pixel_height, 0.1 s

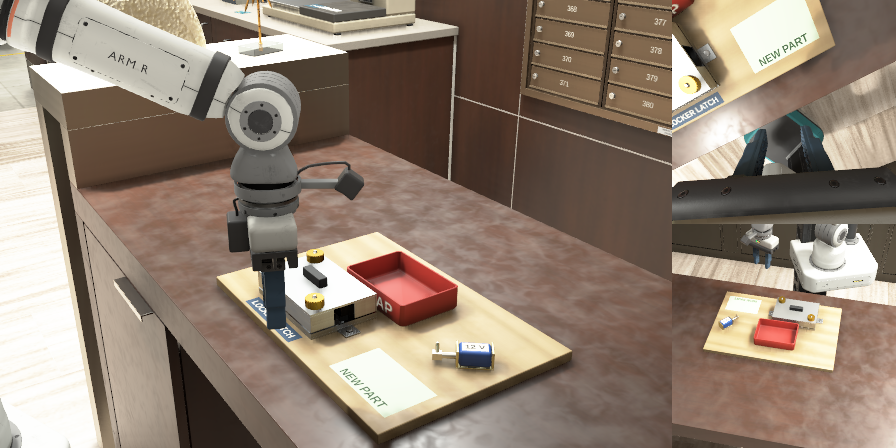R -77 429 742, -1 100 -1, 16 -1 -99, 38. Camera 560, -1 40 91, 100 2 0

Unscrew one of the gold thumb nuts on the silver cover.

R289288124501525500500
